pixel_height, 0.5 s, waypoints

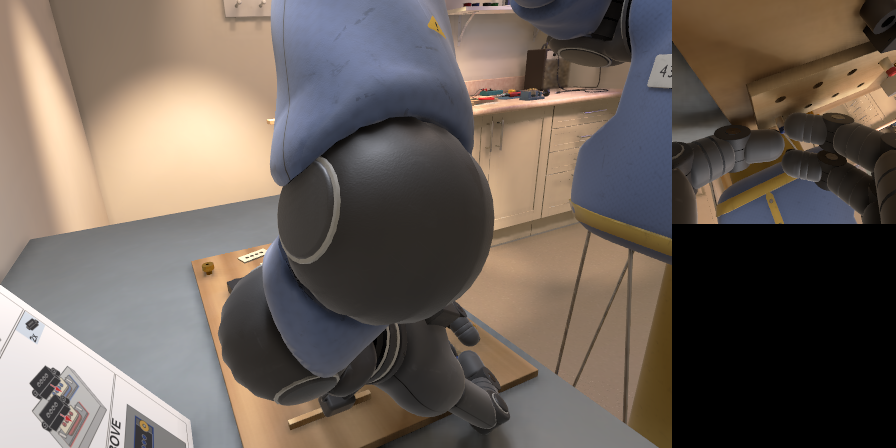R 116 287 356, 58 56 59, -38 -45 80, 0, tips 0 -12 158, 15 9 160, -15 9 160. Camera 319, -2 36 93, 100 6 0

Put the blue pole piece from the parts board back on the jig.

R465351035500500500508t500496500i500505500m500505500
